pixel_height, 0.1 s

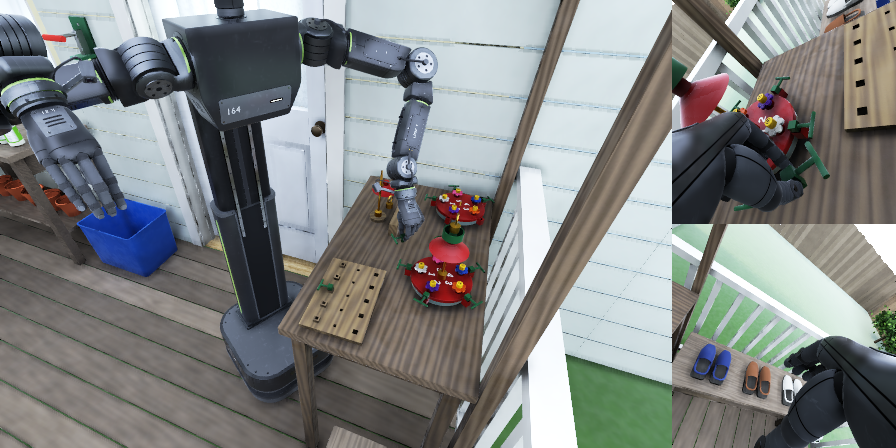R -329 268 413, 0 100 0, 74 0 -68, 81, tips 13 -10 103, 18 89 104, 3 90 105, -11 90 102, -24 88 86. L 202 682 800, -3 100 4, -33 -5 94, 3, tips 12 -28 105, 13 -50 105, 6 -37 53, -9 -35 47, -18 -35 43. Base. Camera 774, 0 62 78, 100 0 0

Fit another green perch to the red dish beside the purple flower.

R102190505t500500500i500500500r500500500 L418225095500482500497t501491498i501509497m500500500r500500500l500500500 B500500500
